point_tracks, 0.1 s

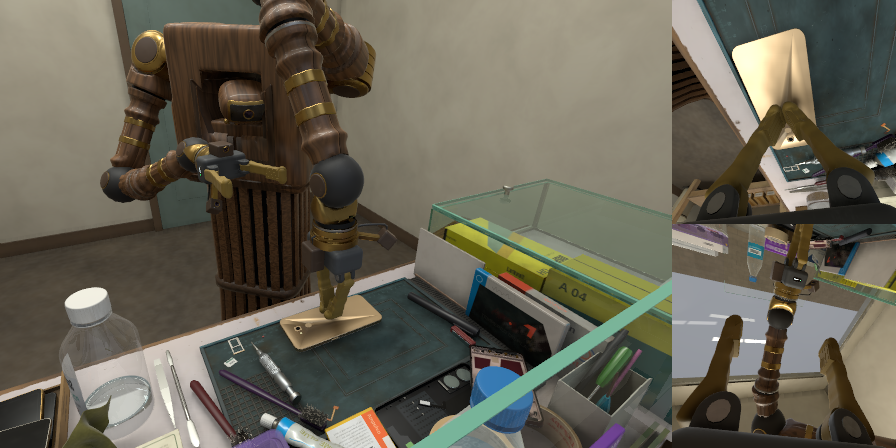R -139 -74 622, 72 32 -62, 69 -28 66, 95. L -7 132 574, -4 90 42, 51 38 -77, 0. Camera 397, 4 -91 -42
0: (217.1, 164.0, 0.696)
1: (223.3, 187.1, 0.584)
2: (280.4, 173.2, 0.660)
10: (333.2, 239.1, 0.523)
11: (333.5, 310.2, 0.566)
12: (327.1, 303.1, 0.581)

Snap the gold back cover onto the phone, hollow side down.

0: (217.2, 164.0, 0.696)
1: (223.4, 187.1, 0.584)
2: (280.5, 173.2, 0.660)
10: (332.6, 248.4, 0.530)
11: (333.1, 318.2, 0.573)
12: (326.4, 310.6, 0.589)
